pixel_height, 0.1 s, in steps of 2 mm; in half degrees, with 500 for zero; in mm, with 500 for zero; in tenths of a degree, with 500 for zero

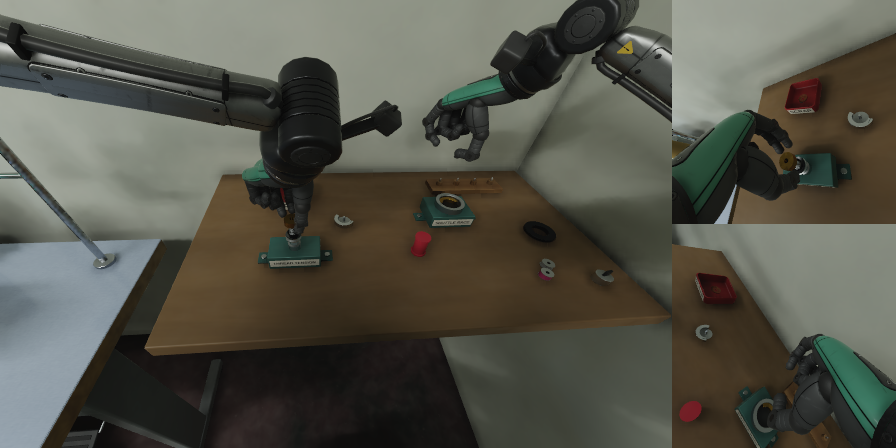R 200 214 421, -1 100 0, -53 0 85, 21, tips 17 22 107, 17 72 107, 7 44 74, -10 40 66, -21 39 60. L -60 272 308, 0 100 1, 52 1 -85, 31, tips 15 -23 124, 24 -70 125, 7 -70 125, -10 -40 66, -22 -39 60. Base. Camera 1230, 2 68 73, 100 -3 0

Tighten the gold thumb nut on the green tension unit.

R445152508500500500501t500500500m500500500r500500500l500500500 L291216479500441501499t500500500i500500500r500500500l500500500 B500500500
